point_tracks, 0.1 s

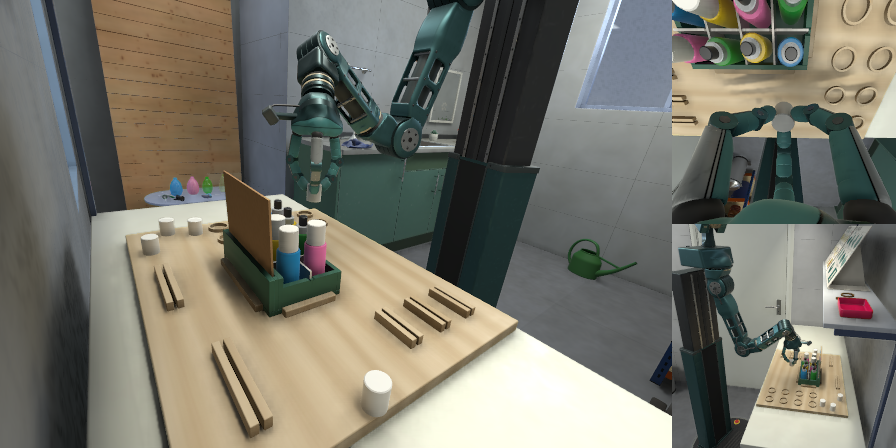R -42 -76 596, -7 94 33, -10 -33 94, 22, tips 0 -20 152, 16 9 152, -17 10 152. Base. Camera 1158, 8 -93 -35
0: (316.1, 117.2, 0.557)
1: (313.3, 185.6, 0.576)
2: (312.6, 180.9, 0.616)
3: (0.000, -0.020, 0.152)
4: (0.016, 0.009, 0.152)
5: (-0.017, 0.010, 0.152)
base: (0.000, 0.000, 0.000)

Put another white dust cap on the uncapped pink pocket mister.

0: (298.5, 108.1, 0.516)
1: (295.9, 181.1, 0.542)
2: (296.1, 178.1, 0.568)
3: (0.000, -0.007, 0.146)
4: (-0.001, -0.001, 0.143)
5: (0.000, 0.001, 0.143)
